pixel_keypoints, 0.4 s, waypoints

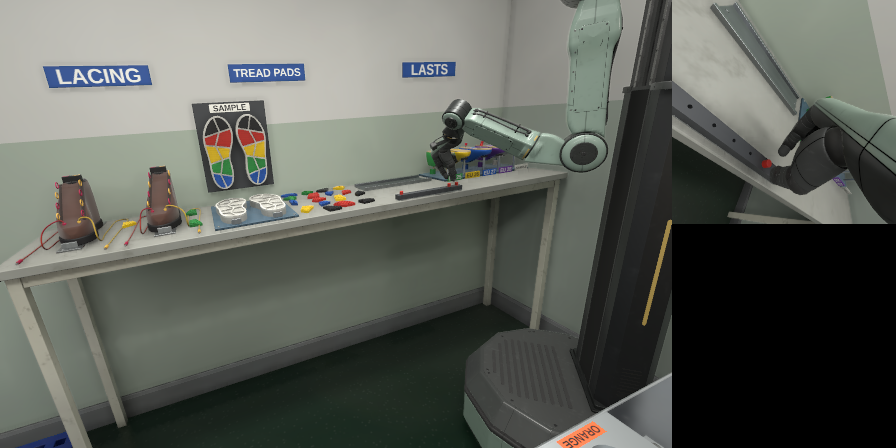R 413 -177 1217, 41 81 41, -26 -33 91, 8, tips 19 37 149, 21 75 150, 8 52 89, -13 48 79. Base. Camera 1111, -7 -95 -31

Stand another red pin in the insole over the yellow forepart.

R602389504612434508610432499t500502500i500499500m500500500r500500500 B500500500
